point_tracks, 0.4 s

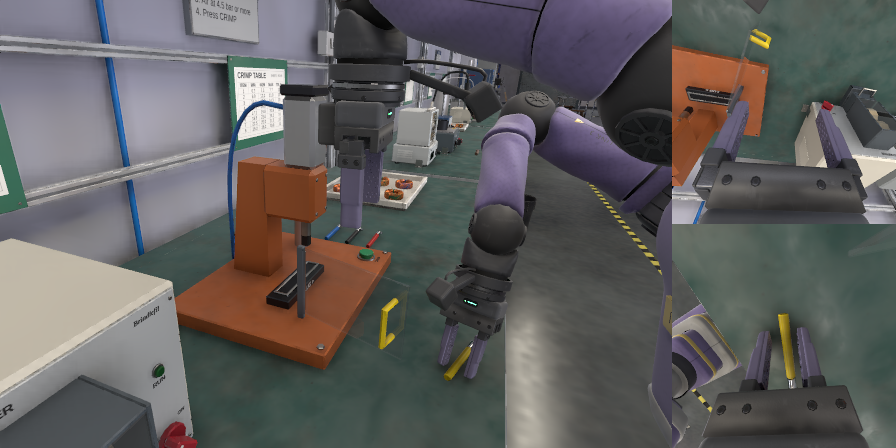R 159 179 507, -25 97 9, -77 -25 59, 26. L 25 -22 374, -3 93 36, -30 33 -89, 68. Camera 360, 3 -93 -36
0: (482.8, 272.4, 0.496)
1: (474.1, 368.4, 0.493)
2: (440.8, 352.3, 0.520)
10: (368.5, 65.6, 0.331)
11: (348.8, 214.5, 0.335)
12: (371.3, 188.4, 0.413)

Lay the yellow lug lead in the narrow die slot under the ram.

0: (483.1, 272.2, 0.496)
1: (464.5, 363.4, 0.501)
2: (449.9, 356.3, 0.513)
10: (368.5, 65.7, 0.331)
11: (348.7, 214.6, 0.335)
12: (371.2, 188.5, 0.413)
